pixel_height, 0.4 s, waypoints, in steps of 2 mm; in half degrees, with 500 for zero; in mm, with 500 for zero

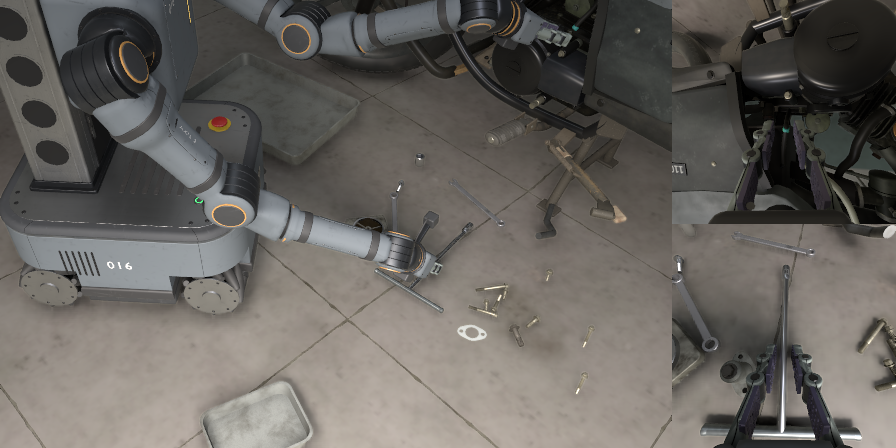R 216 1168 1024, 42 74 52, 78 0 -62, 20. L 424 724 1216, 78 46 43, -49 0 87, 26. Camera 1190, 1 72 70, 100 -1 0

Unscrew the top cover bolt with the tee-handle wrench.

R429263011501501500480 L554033233500500499499
